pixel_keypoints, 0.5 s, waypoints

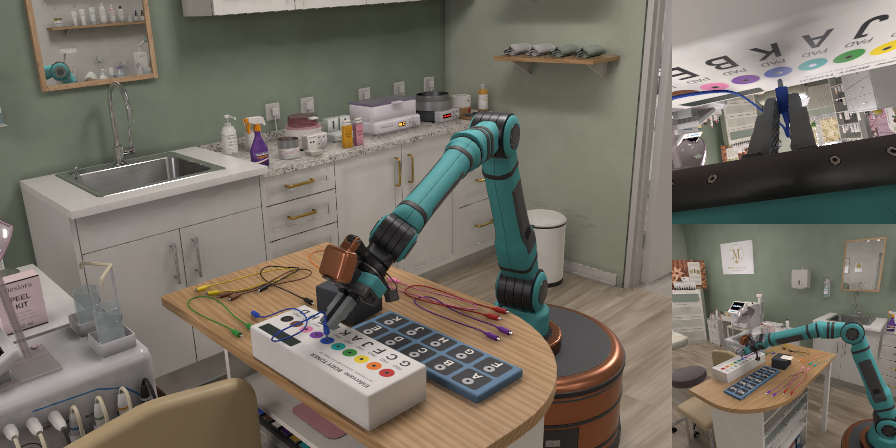R -12 196 1383, -60 75 -29, 64 22 -74, 12. Base. Camera 740, -6 -95 -32

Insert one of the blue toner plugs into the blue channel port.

R527589505490656502496660508 B499501500
